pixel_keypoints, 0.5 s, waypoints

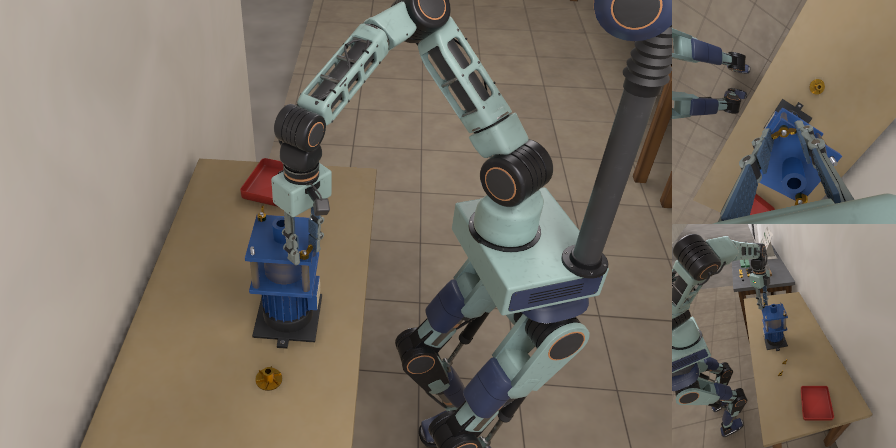R -62 45 1366, -1 74 67, -74 45 -50, 40. Base. Camera 1212, 0 -75 -66

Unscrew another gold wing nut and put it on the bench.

R465465499465524500470548497 B500500500
